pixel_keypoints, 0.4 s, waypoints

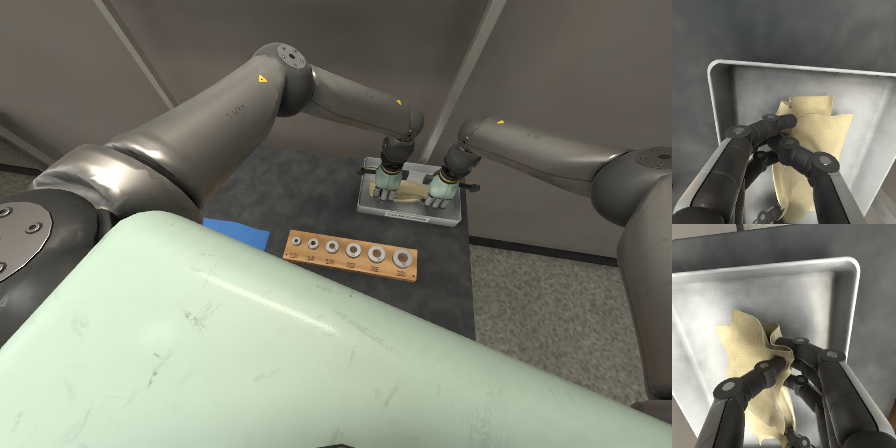R 311 -75 814, 1 39 92, -17 91 -38, 0, tips 0 -7 143, 23 0 143, 0 10 148, -23 -1 144. L 156 -104 827, 1 38 93, 18 -91 37, 0, tips 0 -9 138, 23 4 142, 0 -19 147, -23 -6 143. Base. Camera 738, 0 -44 -90

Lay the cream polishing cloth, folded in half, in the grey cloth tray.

R607435497593463494593471493t500507497i500500500m500490496r500500500 L552421499546449499545461492t500493496i500500500m500513496r500500500 B500499500
